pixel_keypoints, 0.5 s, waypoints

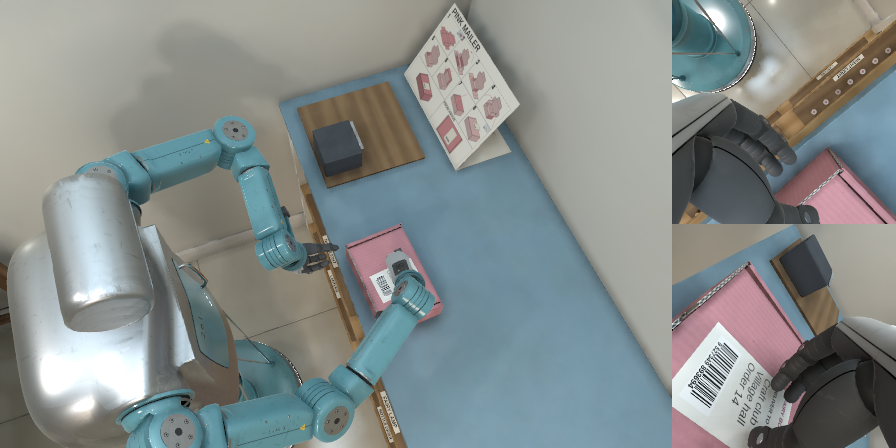R 165 124 1331, 28 30 91, -31 -87 38, 35, tips 16 21 124, 21 72 125, 4 71 125. L -20 71 1310, 80 -12 59, 47 -51 -72, 39, tips 15 -20 124, 21 -74 125, 4 -74 125. Base. Camera 1354, -4 -44 -90

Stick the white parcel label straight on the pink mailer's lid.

R556560504569591504561561504t499500500i500500500m500500500 L448554501497533499485552502t500500500i500500500m500500500 B500501500
